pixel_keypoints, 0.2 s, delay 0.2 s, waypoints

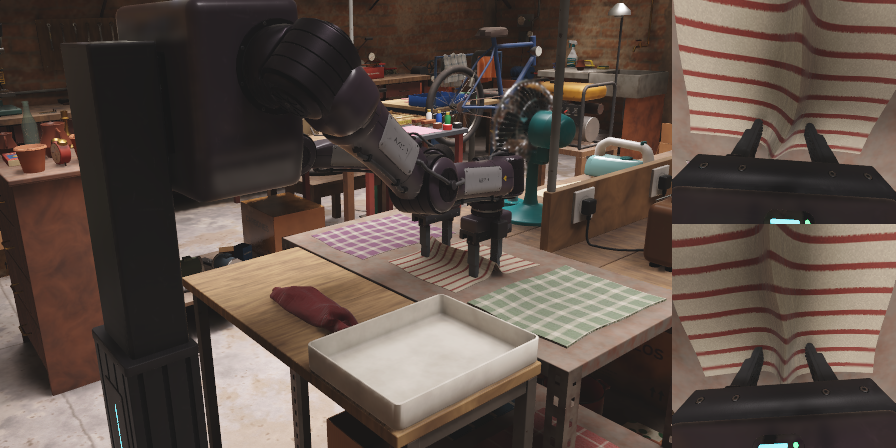R 318 93 1357, 3 95 30, 81 -21 55, 56. L 233 57 1480, 3 95 30, -81 21 -55, 56. Base. Camera 526, -3 -95 -30

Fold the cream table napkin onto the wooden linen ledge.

R648487500636572503656561498 L598462501588540503608531498 B500500500
